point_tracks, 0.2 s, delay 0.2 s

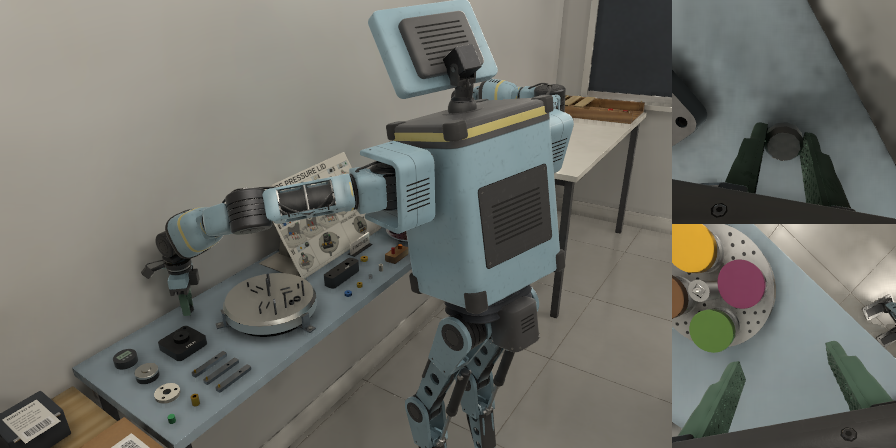R 489 -276 2115, 16 88 44, 26 40 -88, 72. L -415 234 1586, 7 91 42, -7 -42 91, 30. Base. Camera 895, -7 -90 -43
0: (463.9, 118.3, 2.062)
1: (460.4, 145.8, 2.156)
2: (471.7, 152.8, 2.075)
10: (178.8, 269.1, 1.535)
11: (188.2, 301.6, 1.608)
12: (185.1, 311.4, 1.563)
base: (0.000, 0.000, 0.000)

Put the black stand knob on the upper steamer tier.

0: (464.0, 118.3, 2.062)
1: (460.5, 145.9, 2.156)
2: (471.8, 152.8, 2.075)
10: (185.6, 239.8, 1.520)
11: (193.7, 274.7, 1.589)
12: (193.2, 282.1, 1.552)
